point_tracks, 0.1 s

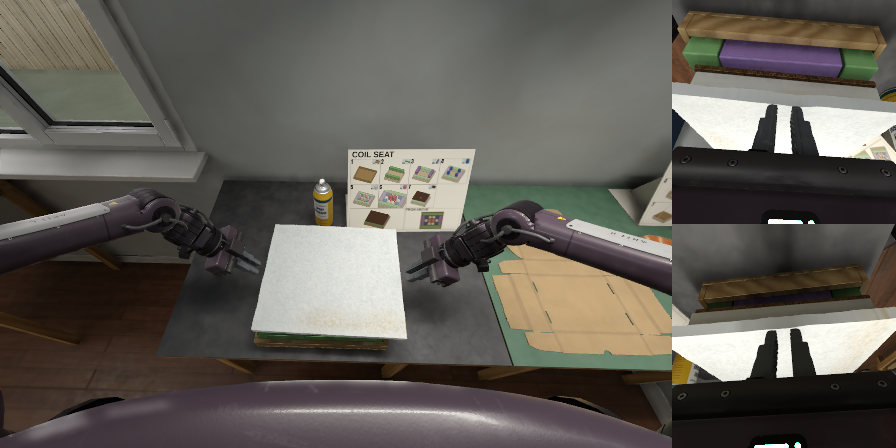R 198 132 687, -52 49 70, -5 80 -59, 13. L -219 115 700, 52 52 68, 5 -81 59, 14. Base. Head 0 54. Camera 817, 0 -59 -81
0: (448.1, 255.0, 0.603)
1: (409.6, 267.6, 0.697)
2: (411.2, 279.2, 0.678)
10: (215.8, 245.0, 0.619)
11: (254.5, 260.2, 0.710)
12: (251.6, 271.7, 0.690)
base: (0.000, 0.000, 0.000)
head: (-0.001, 0.936)

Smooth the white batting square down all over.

0: (448.1, 255.2, 0.603)
1: (409.6, 267.8, 0.697)
2: (411.1, 279.4, 0.677)
10: (215.8, 245.1, 0.619)
11: (254.5, 260.3, 0.710)
12: (251.6, 271.8, 0.690)
